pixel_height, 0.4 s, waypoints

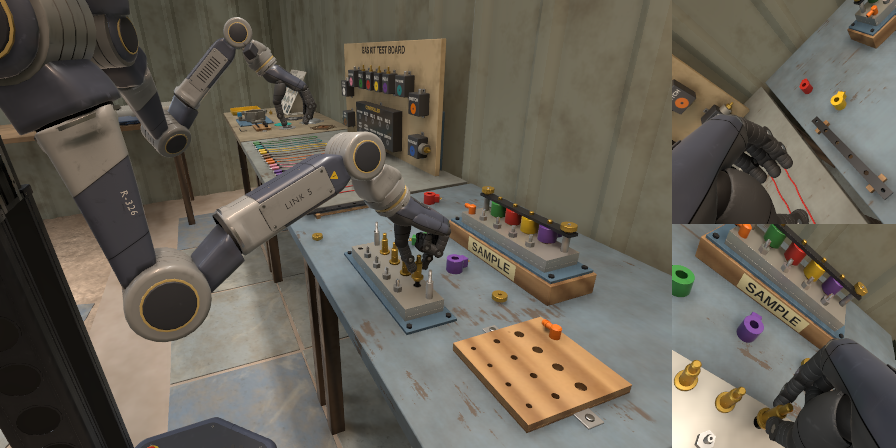R 123 351 601, 0 100 0, 96 0 29, 1, tips 15 35 124, 16 57 126, 7 45 63, -10 42 56, -22 42 51. L -115 174 1055, 0 100 0, -99 0 -15, 39, tips 15 -20 124, 21 -75 125, 4 -74 125, -12 -75 122, -27 -77 109. Base. Camera 425, -2 41 91, 100 5 0

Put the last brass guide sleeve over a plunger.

R418268062500500500499t502515495i502486494m500499501r500500500l501500500 Lt500500500i500500500m500500500l500500500 B500500500
